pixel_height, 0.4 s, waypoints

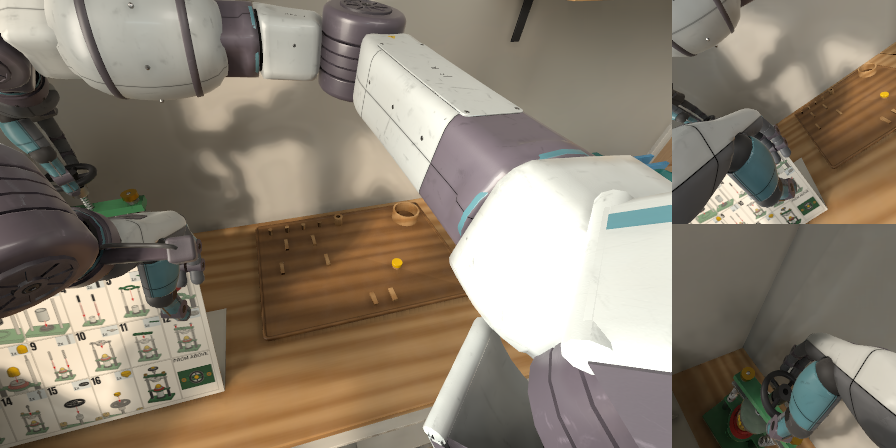R -480 287 461, 1 100 -1, -63 1 78, 78, tips 20 9 153, 33 107 155, 9 107 154. L -209 344 249, 0 100 0, 20 0 -98, 36, tips 22 -30 153, 33 -86 155, 9 -86 154. Base. Head -52 42. Camera 639, 0 66 75, 100 0 0

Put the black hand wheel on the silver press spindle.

R066175347500501500485t501510500i499495500m500494500 L183290295500500500499t501500500i500500500m500500500 B500500500
